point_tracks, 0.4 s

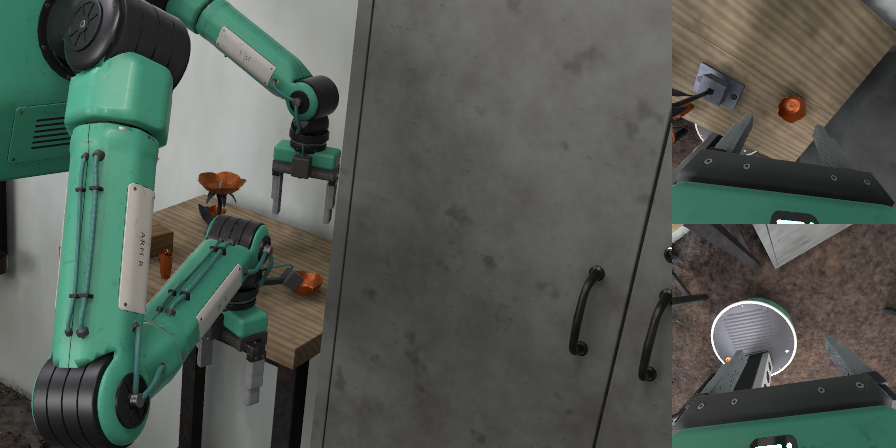R -156 219 1459, -10 92 37, 63 35 -69, 110. L -61 -23 1816, -10 92 37, 97 18 -18, 83. Camera 819, 10 -92 -38
0: (232.0, 300.6, 1.414)
1: (202.1, 355.4, 1.504)
2: (252.6, 396.5, 1.414)
10: (307.0, 146.3, 1.771)
11: (328.9, 215.2, 1.807)
12: (273.2, 205.0, 1.825)

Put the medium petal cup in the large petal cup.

0: (232.4, 300.5, 1.414)
1: (202.6, 355.2, 1.504)
2: (253.0, 396.3, 1.414)
10: (311.2, 195.6, 1.781)
11: (333.1, 262.6, 1.818)
12: (278.1, 252.7, 1.835)
